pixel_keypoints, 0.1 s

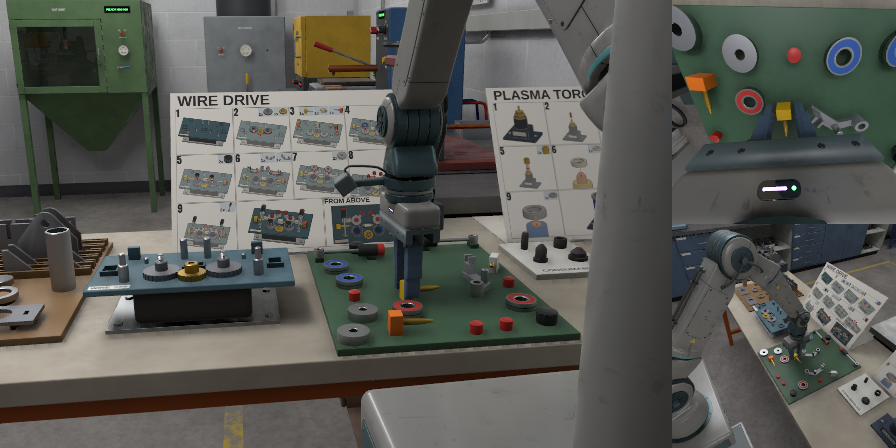R 97 83 924, 1 97 26, -24 -25 94, 29. Base. Camera 358, -1 -96 -27

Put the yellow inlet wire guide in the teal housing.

R572461500574593510567583491 B500500500
